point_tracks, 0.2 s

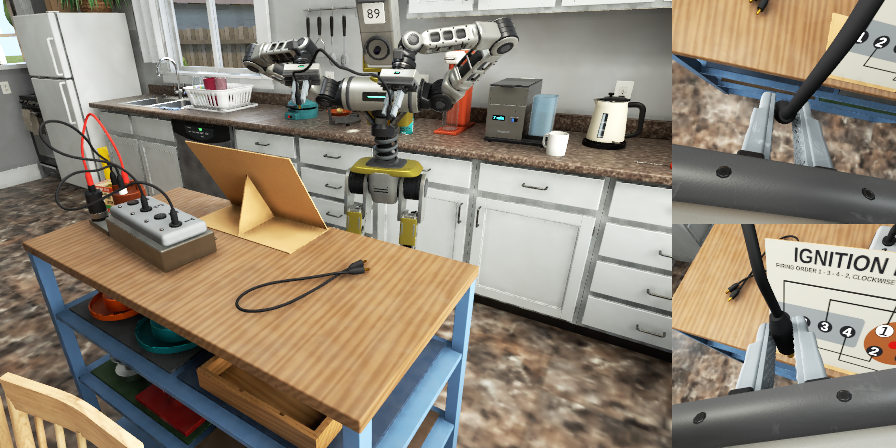R -112 -375 1304, -8 89 -46, -99 -2 13, 17. L 153 -320 1246, -29 95 -7, -82 -21 54, 17. Base. Camera 1471, -3 -91 -41
0: (302.2, 68.3, 1.359)
1: (303.5, 97.2, 1.302)
2: (291.5, 97.4, 1.307)
10: (400.6, 71.8, 1.254)
11: (383.1, 110.4, 1.256)
12: (394.5, 111.3, 1.236)
base: (0.000, 0.000, 0.000)

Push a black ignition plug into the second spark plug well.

0: (301.7, 68.3, 1.361)
1: (300.2, 97.2, 1.304)
2: (293.6, 97.3, 1.307)
10: (400.4, 71.7, 1.255)
11: (385.4, 110.5, 1.251)
12: (391.6, 111.0, 1.240)
base: (-0.001, 0.000, -0.081)
